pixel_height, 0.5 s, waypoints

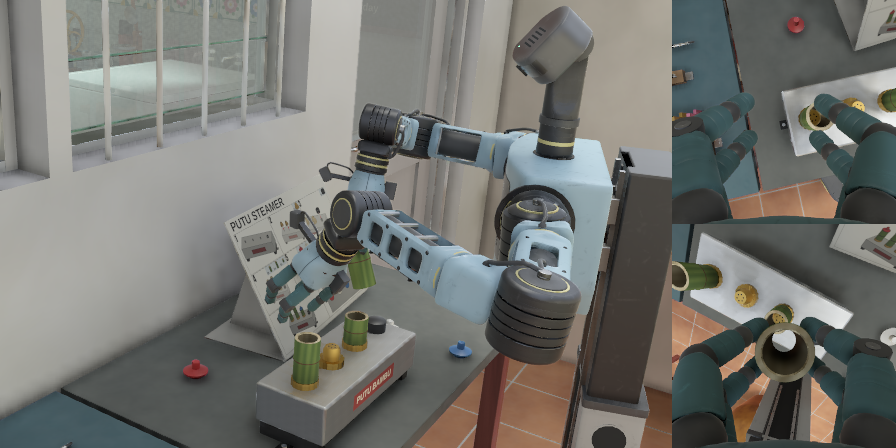R 70 534 1408, -14 97 -18, 7 19 98, 24, tips 19 -20 130, 19 21 131, -19 24 131, -19 -22 131. L -30 549 1171, -41 82 40, 69 0 72, 47, tips 18 32 131, 19 -32 131, -19 -32 131, -19 32 131. Base. Camera 826, 2 33 94, 100 -7 0

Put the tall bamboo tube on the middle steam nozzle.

R337283257508423536485t500506498i500491497m500487496r500511497 L292300277500500500501t500500500i500499500m500500500r500501500 B500500500
